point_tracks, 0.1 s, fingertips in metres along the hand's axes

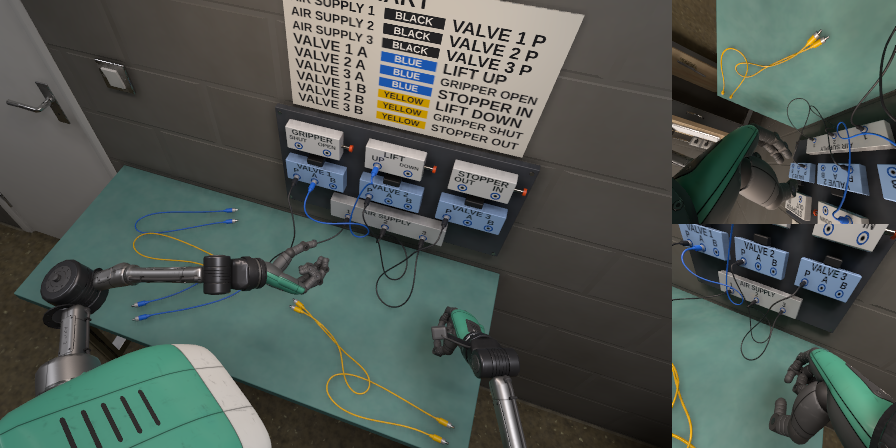R 220 244 1021, -37 47 80, 30 -76 58, 13, tips 18 27 106, 17 66 108, 7 44 74, -10 40 66, -21 39 60. L -41 63 992, 72 -58 39, -43 -81 -41, 29, tips 15 -25 124, 24 -69 125, 6 -69 125, -10 -40 66, -22 -39 60. Base. Camera 1104, -1 -59 -80
0: (469.2, 318.4, 0.925)
1: (434.8, 342.2, 1.011)
2: (437.6, 328.6, 1.030)
3 thumb: (0.018, 0.027, 0.106)
4 index: (0.017, 0.066, 0.108)
5 middle: (0.007, 0.044, 0.074)
6 ring: (-0.010, 0.040, 0.066)
7 little: (-0.021, 0.039, 0.060)
10: (271.6, 288.8, 0.946)
11: (310.2, 243.7, 0.982)
12: (320.6, 262.0, 1.002)
13 thumb: (0.015, -0.025, 0.124)
14 index: (0.024, -0.069, 0.125)
15 middle: (0.006, -0.069, 0.125)
16 ring: (-0.010, -0.040, 0.066)
17 little: (-0.022, -0.039, 0.060)
base: (0.000, 0.000, 0.000)

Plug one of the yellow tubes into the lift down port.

0: (475.5, 328.5, 0.925)
1: (438.3, 347.0, 1.016)
2: (442.9, 333.8, 1.034)
4 index: (0.017, 0.065, 0.108)
10: (271.5, 288.8, 0.947)
11: (310.2, 243.6, 0.983)
12: (320.7, 262.1, 1.003)
14 index: (0.023, -0.070, 0.125)
15 middle: (0.006, -0.070, 0.125)
16 ring: (-0.010, -0.040, 0.065)
17 little: (-0.021, -0.039, 0.059)
